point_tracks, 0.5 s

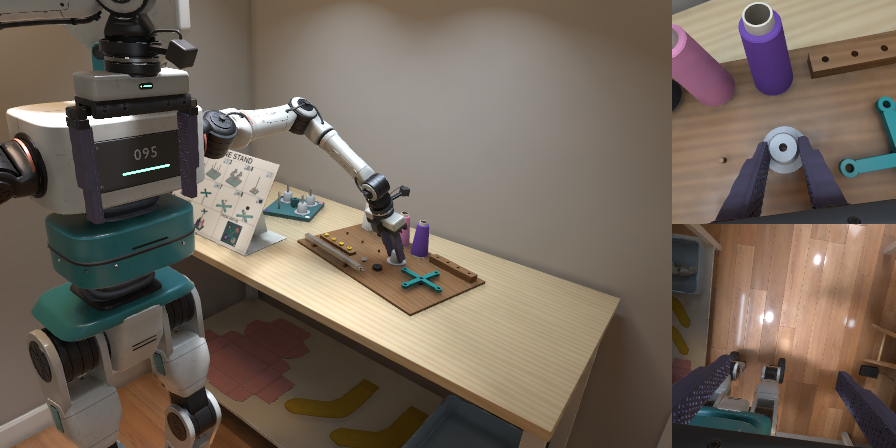R -256 -33 661, -6 92 39, -62 27 -74, 128. L 185 94 1516, 29 76 58, 58 35 -74, 35. Base. Camera 701, 6 -92 -39
0: (136.2, 108.4, 0.615)
1: (190.7, 186.6, 0.716)
2: (90.4, 212.4, 0.607)
10: (386.1, 223.9, 1.446)
11: (401.1, 256.9, 1.496)
12: (389.0, 249.9, 1.536)
base: (0.000, 0.000, 0.000)

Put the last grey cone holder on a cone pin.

10: (384.2, 213.4, 1.441)
11: (397.9, 245.9, 1.497)
12: (387.4, 240.5, 1.529)
